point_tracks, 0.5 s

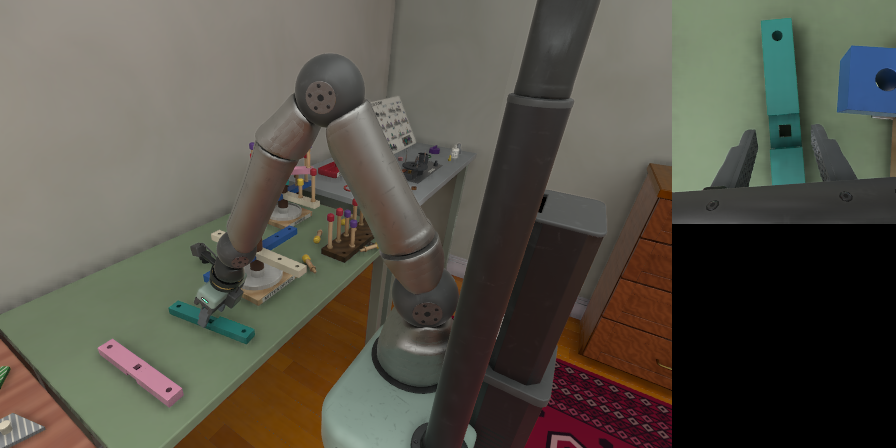R -289 209 835, -42 72 56, 40 -41 82, 49. Base. Camera 618, 4 -89 -46
0: (223.5, 280.2, 0.768)
1: (200.6, 322.0, 0.807)
2: (220.9, 303.8, 0.864)
base: (0.000, 0.000, 0.000)

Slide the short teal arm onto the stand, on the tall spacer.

0: (221.3, 287.3, 0.781)
1: (198.6, 327.6, 0.821)
2: (218.9, 309.4, 0.877)
